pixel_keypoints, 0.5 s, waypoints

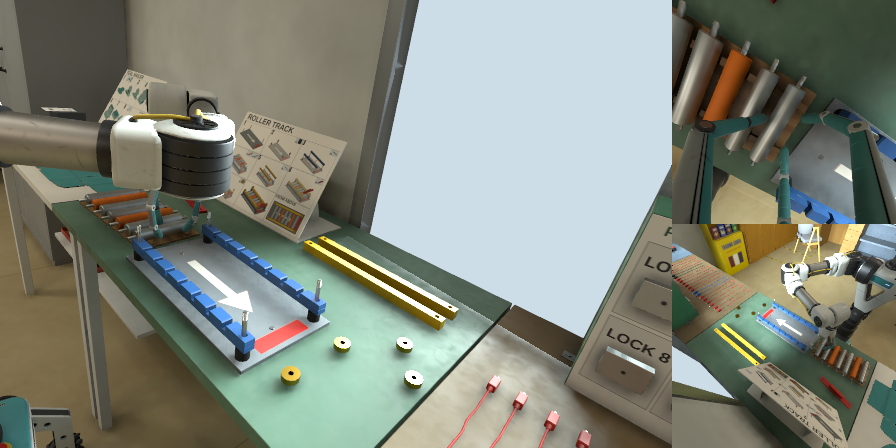R -402 9 912, -16 91 39, 77 36 -52, 60, tips 0 -37 199, 32 18 199, -31 19 199. Base. Camera 453, 16 -91 -38

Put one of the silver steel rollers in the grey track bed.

R332437502325500500341516504t500505500i496498500m503498500 B500500500
